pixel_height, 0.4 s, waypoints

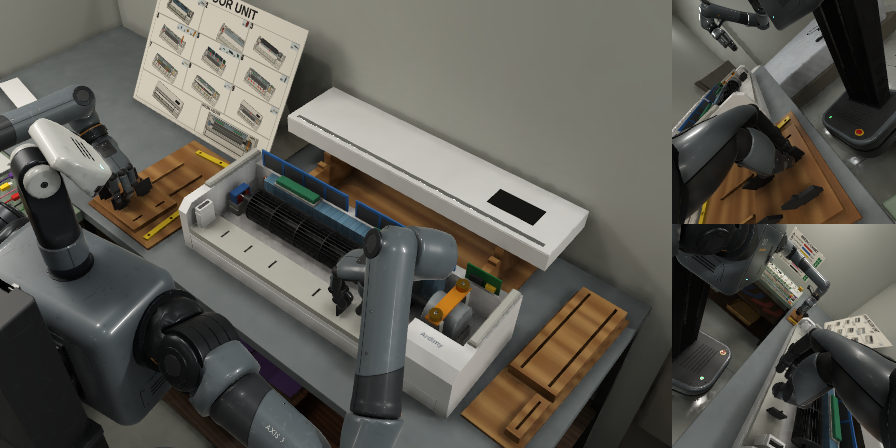R 28 940 782, -5 100 5, -80 -8 60, 15, tips 16 31 123, 25 63 125, 6 62 124, -13 40 67. L -503 1111 1247, 9 99 -7, -71 12 70, 0, tips 16 -38 124, 24 -53 125, 6 -53 123, -13 -40 65. Base. Camera 1165, 0 69 72, 100 0 0

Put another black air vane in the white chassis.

R352303225500500500501t500499500i500500500m500501500r500500500 L114180100500500500501t504473488i499513494m500509495r500500496
